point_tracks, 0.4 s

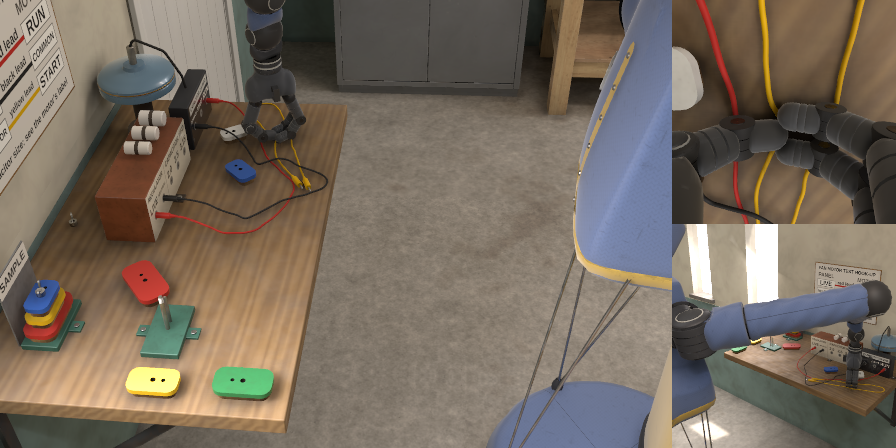R -136 -194 1888, 5 77 63, 93 -26 25, 0, tips 0 -9 158, 15 5 159, -15 5 160. Base. Camera 1057, -4 -77 -64
0: (269.9, 90.8, 1.811)
1: (270.9, 138.1, 1.885)
2: (279.3, 136.0, 1.890)
3: (0.000, -0.009, 0.158)
4: (0.015, 0.005, 0.159)
5: (-0.015, 0.005, 0.160)
base: (0.000, 0.000, 0.000)

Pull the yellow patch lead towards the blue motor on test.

0: (269.6, 89.0, 1.809)
1: (270.7, 136.4, 1.883)
2: (279.1, 134.4, 1.888)
3: (0.000, 0.007, 0.148)
4: (0.015, -0.007, 0.152)
5: (-0.015, -0.010, 0.151)
